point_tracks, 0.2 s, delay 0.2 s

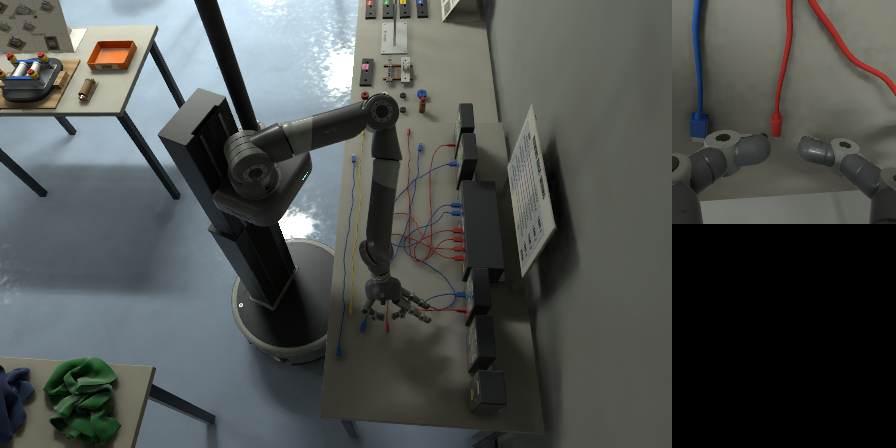R 170 307 1513, 18 83 53, 98 -10 -18, 21, tips 0 -23 158, 30 125 156, 0 21 160, -30 125 157. Base. Camera 1507, -8 -51 -86
0: (382.5, 289.6, 1.449)
1: (380.9, 317.6, 1.516)
2: (393.5, 316.7, 1.509)
3: (0.000, -0.023, 0.158)
4: (0.030, 0.125, 0.156)
5: (0.000, 0.021, 0.160)
6: (-0.030, 0.125, 0.157)
base: (0.000, 0.000, 0.000)

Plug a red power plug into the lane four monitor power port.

0: (381.7, 295.5, 1.469)
1: (380.7, 322.8, 1.537)
2: (393.1, 321.6, 1.531)
4: (0.030, 0.125, 0.157)
5: (0.000, 0.022, 0.160)
